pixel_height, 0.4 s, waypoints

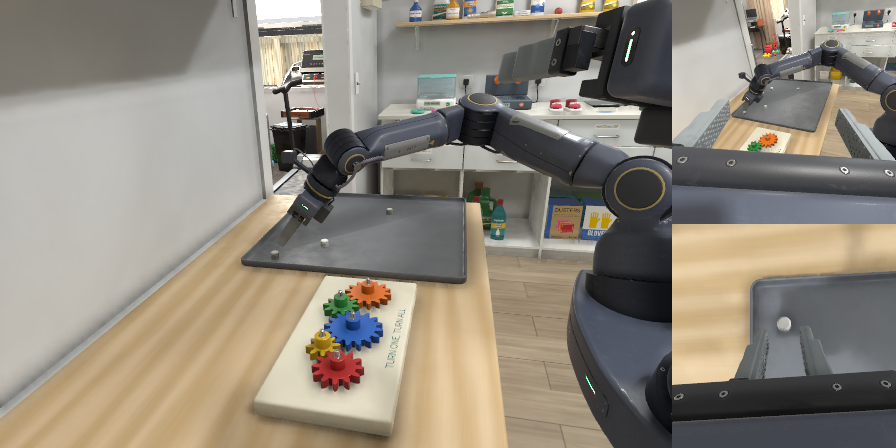R -120 366 880, -59 80 13, 21 0 98, 32. L 188 32 361, -16 13 98, 97 20 13, 110. Camera 424, -1 36 93, 100 4 0

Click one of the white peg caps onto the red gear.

R274250022 L585079392
